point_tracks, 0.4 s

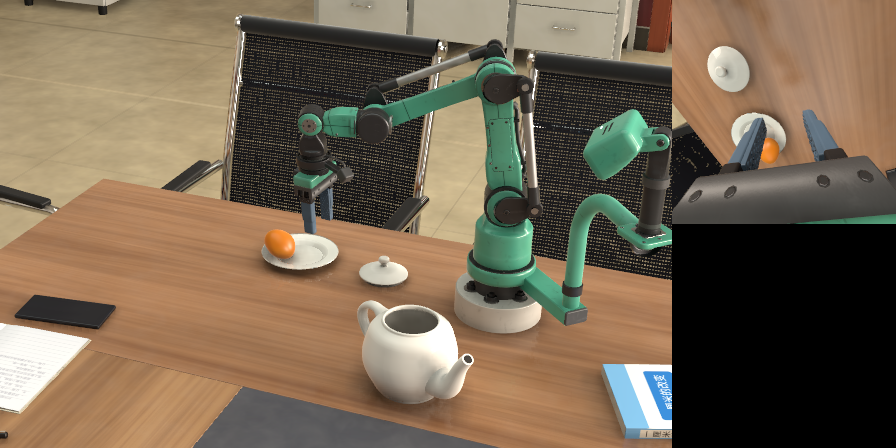R -29 -8 1854, 6 87 49, -52 44 -73, 40. Camera 951, 1 -90 -44
0: (312.8, 152.9, 1.795)
1: (327.2, 210.2, 1.876)
2: (307.7, 226.3, 1.832)

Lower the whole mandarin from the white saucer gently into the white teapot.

0: (301.3, 145.1, 1.855)
1: (304.5, 196.8, 1.954)
2: (296.8, 222.5, 1.870)
